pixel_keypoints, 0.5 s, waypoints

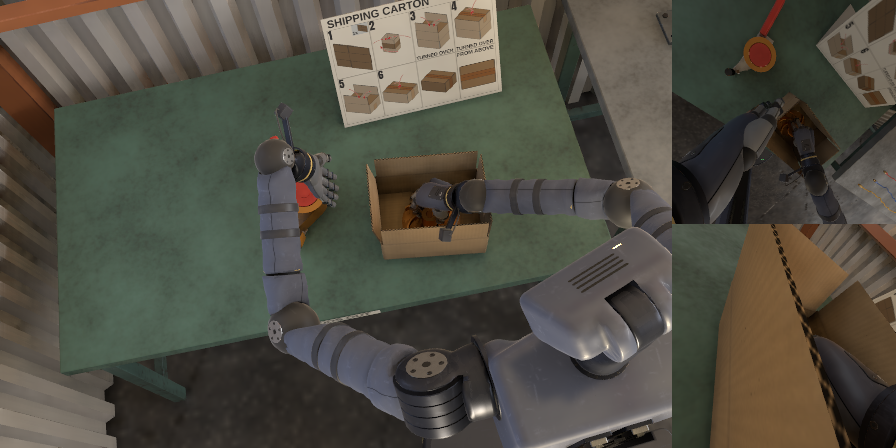R 225 -22 1746, 12 37 92, -84 -46 29, 33, tips 16 21 125, 25 70 126, 6 69 125, -10 43 56, -22 42 51. L 44 -111 1490, 96 0 28, 28 -22 -93, 30, tips 55 -104 74, 27 -144 97, 4 -153 102, -18 -144 97, -40 -123 85. Base. Camera 1674, -12 -37 -92

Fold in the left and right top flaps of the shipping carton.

R592455501607496499578474503t499488500i499513500m500514500r500498507l501498505 L464416501524411499516423502t499500500i500500500m501500500r500499499l500501501 B500500500
